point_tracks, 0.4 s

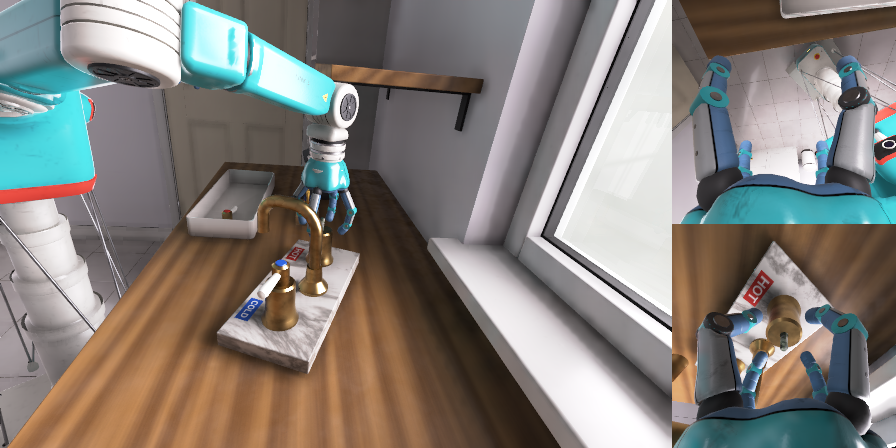R -26 -1 615, -9 90 44, 94 22 -27, 64, tips 0 -39 123, 38 0 123, 0 39 124, -39 0 123. L -430 -408 933, -9 90 44, 67 38 -64, 126, tips 0 73 123, 73 0 123, 0 -73 123, -73 0 123. Base. Camera 379, 9 -89 -44
0: (325.7, 160.3, 0.563)
1: (301.0, 217.5, 0.626)
2: (341.9, 227.3, 0.603)
3: (0.000, -0.039, 0.123)
4: (0.038, 0.000, 0.123)
5: (0.000, 0.039, 0.124)
6: (-0.039, 0.000, 0.123)
10: (180.6, 33.4, 0.881)
11: (195.6, 84.0, 0.887)
12: (176.7, 79.0, 0.980)
13: (0.000, 0.073, 0.123)
14: (0.073, 0.000, 0.123)
15: (0.000, -0.073, 0.123)
16: (-0.073, 0.000, 0.123)
base: (0.000, 0.000, 0.000)

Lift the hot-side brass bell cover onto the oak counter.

0: (325.1, 172.7, 0.572)
1: (303.5, 228.4, 0.635)
2: (338.4, 237.1, 0.615)
3: (0.000, -0.034, 0.123)
4: (0.033, 0.000, 0.123)
5: (0.000, 0.033, 0.124)
6: (-0.032, 0.000, 0.123)
10: (180.5, 33.3, 0.881)
11: (195.5, 84.0, 0.886)
12: (176.6, 79.0, 0.980)
